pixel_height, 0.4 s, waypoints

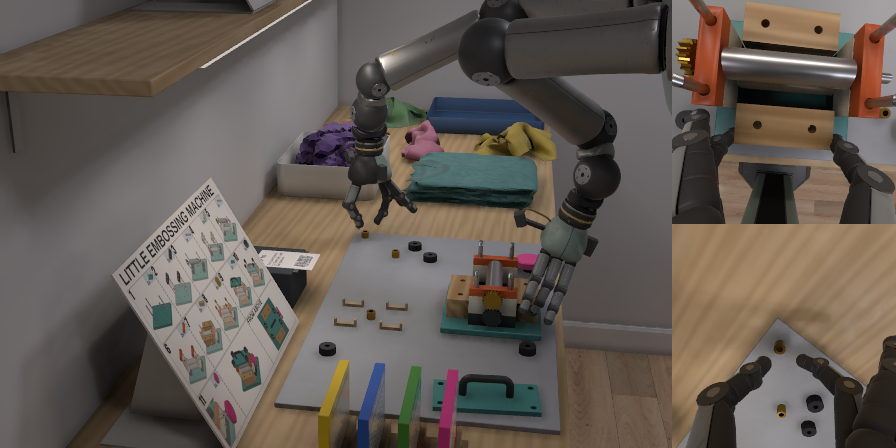R 66 712 1919, 0 100 0, 85 0 53, 28, tips 0 -24 145, 23 103 129, 0 22 147, -23 101 131. L 347 706 1530, -35 93 8, 18 -1 98, 101, tips 0 60 146, 23 -87 141, 0 -59 147, -23 -86 142. Base. Camera 765, 0 35 94, 100 1 0

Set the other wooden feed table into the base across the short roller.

R364226034500500500501t500500500m500500500r500502498 L535290059500500500502t500501500i500500500m500499500r500500500 B500500500
